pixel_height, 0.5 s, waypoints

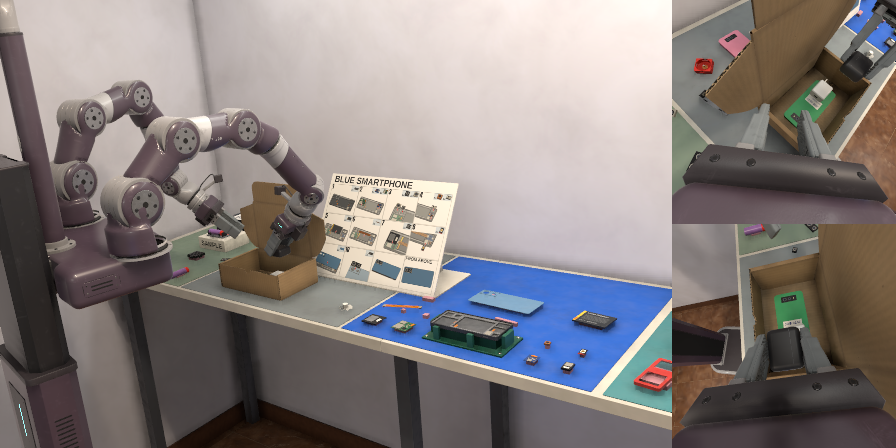R -217 591 1861, -51 76 40, 63 1 78, 45. L -343 573 2001, 72 69 -5, -8 1 -100, 41. Base. Camera 716, -3 28 96, 100 10 0

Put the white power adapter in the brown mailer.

R249244117500501500489 L230209176499452492489 B500500500
